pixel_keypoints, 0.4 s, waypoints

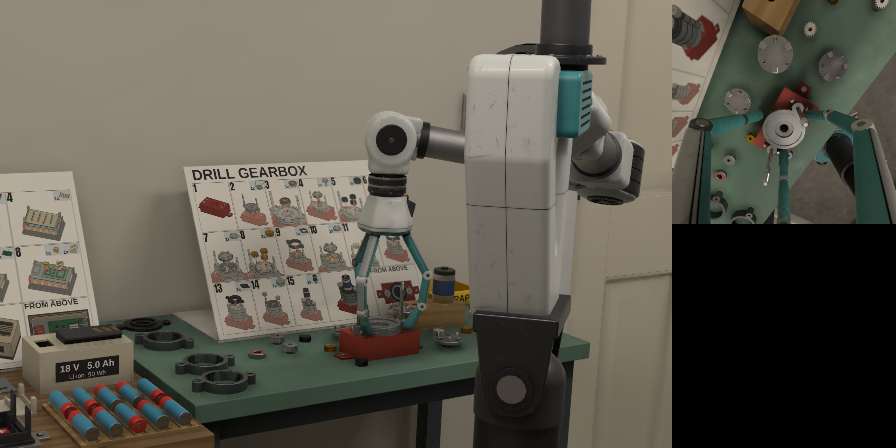R 70 153 1709, -4 98 18, 52 17 -84, 73, tips 0 -43 200, 37 22 200, -38 21 200. Base. Camera 500, 4 -98 -18

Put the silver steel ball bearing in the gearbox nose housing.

R542484495522588495554607495t500500500i500500500m499501500 B500500500
